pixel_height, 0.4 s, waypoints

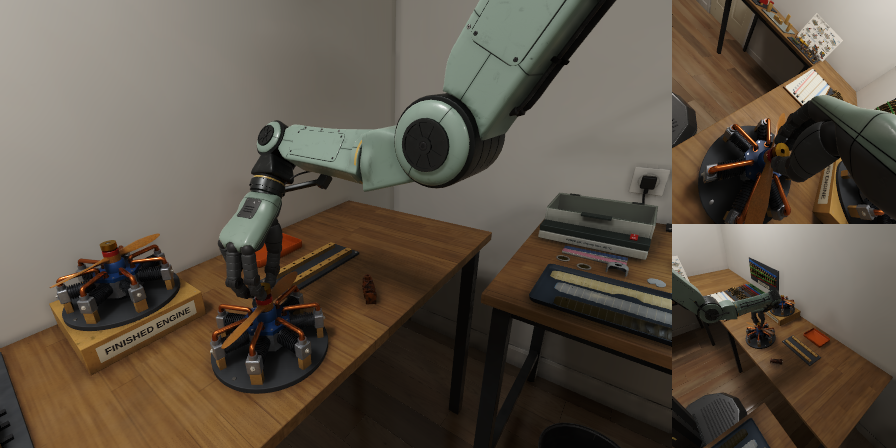R -151 336 546, -1 100 0, -47 0 -88, 20, tips 20 35 148, 31 73 150, 8 75 149, -13 52 67. Base. Camera 475, -2 38 93, 100 5 0

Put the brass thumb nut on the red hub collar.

R261285139501580500485t501517495i499494498m500492496r500500500 B500500500
